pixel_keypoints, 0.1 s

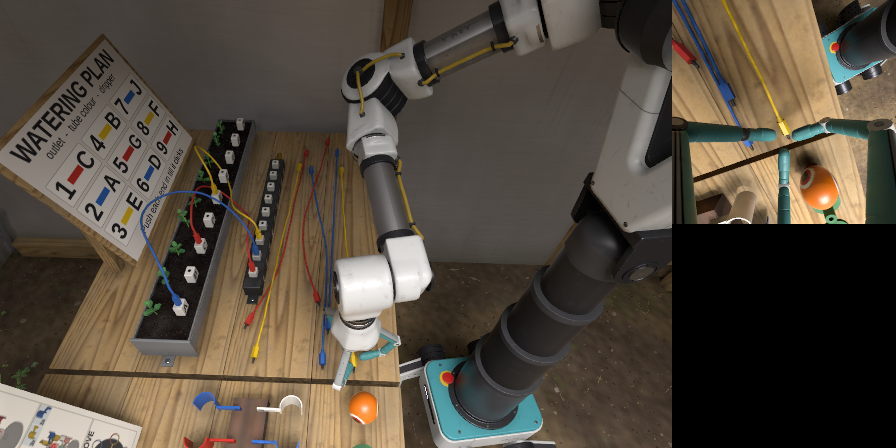R 33 277 784, -1 65 76, 59 61 -52, 23, tips 0 -18 168, 15 9 168, -15 9 167. Base. Camera 786, 1 -66 -76

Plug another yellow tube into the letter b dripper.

R518667507508692509522721504t500500500i501500500m500500500 B500500500
